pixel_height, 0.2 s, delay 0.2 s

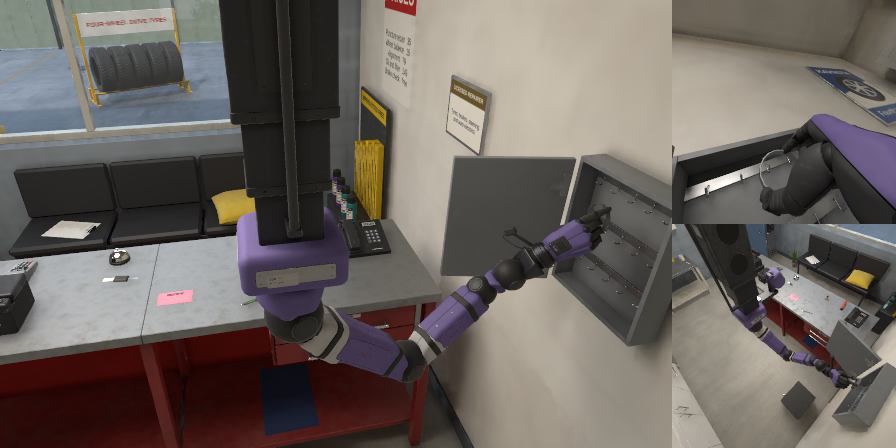R 596 520 981, 83 -25 49, 18 -71 -68, 31, tips 17 10 123, 15 79 123, 7 32 70, -8 28 64, -17 31 56. Base. Camera 1123, 0 48 88, 100 1 0

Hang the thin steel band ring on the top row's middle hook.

R612208617500500500485t500518496i502478497m500500500r500500499l500500501
